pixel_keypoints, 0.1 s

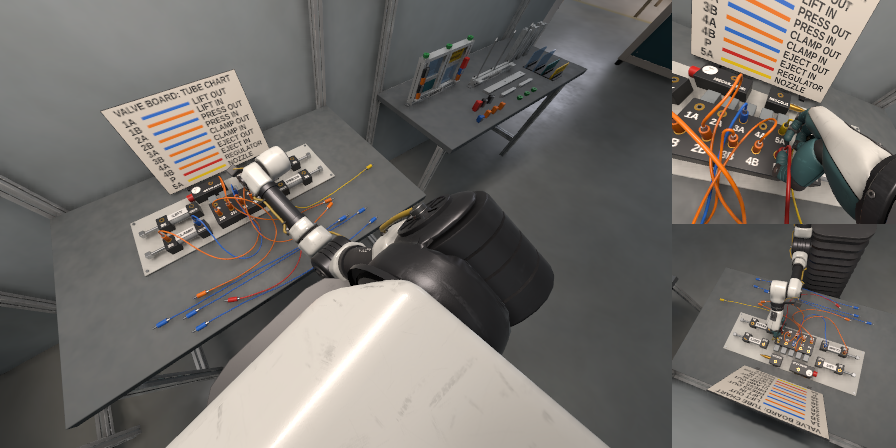R -266 -128 788, -23 57 78, -42 -79 45, 7, tips 18 31 106, 18 63 107, 7 43 72, -10 41 62, -21 39 58. Base. Head -45 60. Camera 695, 0 -50 -87

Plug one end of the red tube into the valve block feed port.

R422394468425443469422430476t500498500i499508501m500501501r500500502l500500501 B500500500
